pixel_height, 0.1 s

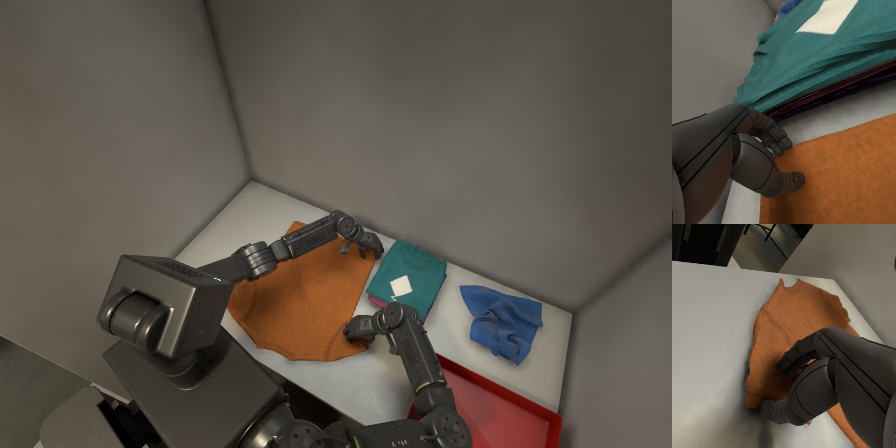R 59 1048 391, -3 100 0, -99 -3 14, 36, tips 13 15 104, 18 64 106, 3 64 105, -11 64 102, -23 66 92. L 109 1048 689, 3 100 0, -100 3 2, 28, tips 13 -20 105, 18 -60 106, 3 -60 105, -10 -61 102, -24 -63 92. Base. Camera 1069, -1 78 62, 100 1 0

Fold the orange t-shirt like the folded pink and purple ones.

R358341010500500500500t500500500i500500500m500500500r500500500l501500500 L369257010500500500502t500501500i500500500m500499500r500499500l500500500 B500500500
